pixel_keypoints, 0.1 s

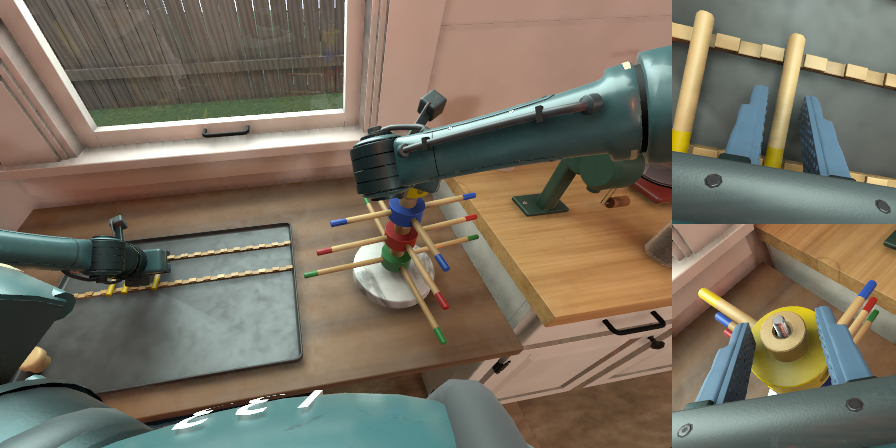R 135 -102 527, 41 -19 89, 88 34 -33, 46. L -421 105 736, -9 23 97, 99 -11 12, 25. Base. Head 21 45. Camera 619, 0 -71 -71

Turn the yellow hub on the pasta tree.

R562412500 L296556500327564498318566502 B500500500 E499500
